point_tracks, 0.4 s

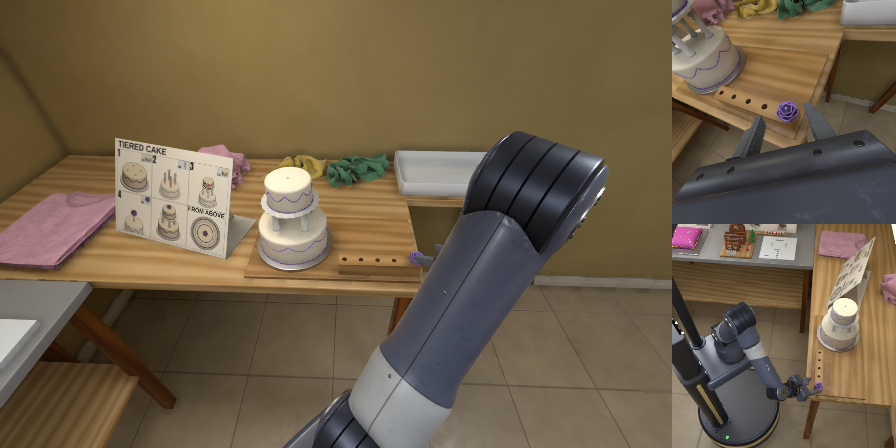R 240 76 777, -44 -2 90, 84 -36 40, 58. Base. Camera 693, 0 -75 -66
0: (468.2, 258.5, 0.669)
1: (418.0, 259.1, 0.761)
2: (439.8, 246.9, 0.792)
base: (0.000, 0.000, 0.000)

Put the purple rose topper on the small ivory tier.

0: (466.3, 258.9, 0.673)
1: (416.6, 259.3, 0.765)
2: (438.4, 247.3, 0.797)
